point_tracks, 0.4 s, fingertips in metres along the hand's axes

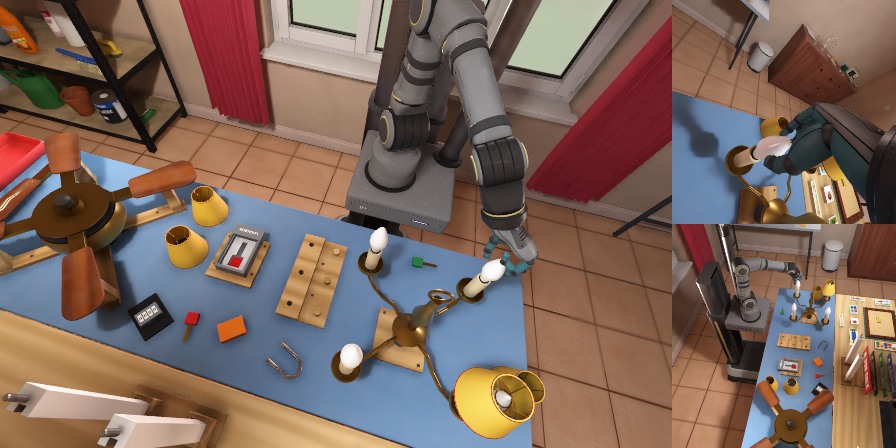R 305 73 576, -7 54 84, 67 65 -36, 21, tips 13 17 104, 13 63 105, 6 37 62. Base. Camera 1511, 6 -55 -83
0: (537.7, 228.8, 0.475)
1: (488.8, 254.8, 0.583)
2: (507.4, 269.9, 0.569)
3 thumb: (0.013, 0.017, 0.104)
4 index: (0.013, 0.063, 0.105)
5 middle: (0.006, 0.037, 0.062)
base: (0.000, 0.000, 0.000)

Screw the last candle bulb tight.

0: (538.5, 228.0, 0.475)
1: (489.0, 263.7, 0.572)
2: (508.6, 261.0, 0.578)
5 middle: (0.005, 0.037, 0.063)
